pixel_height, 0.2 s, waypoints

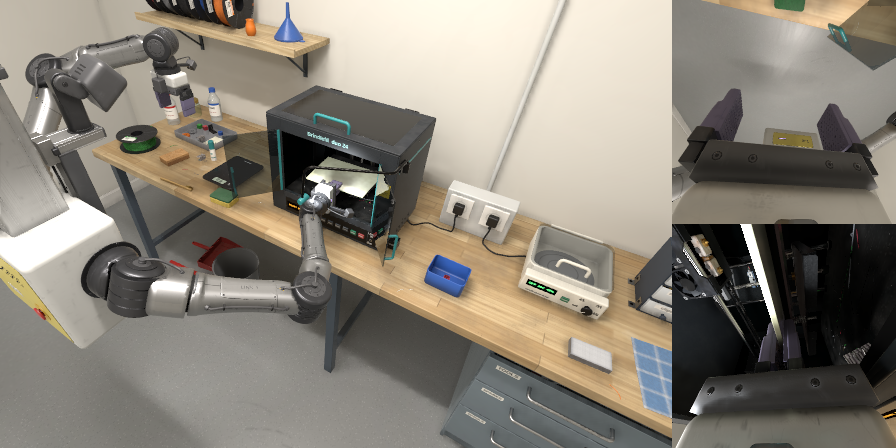R 33 727 1046, 47 0 89, 0 100 0, 5. L -458 470 1059, 0 100 0, 85 0 -52, 94. Base. Camera 897, 3 65 76, 100 -5 0

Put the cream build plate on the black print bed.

R335185170501500500515 L176105427 B500500500
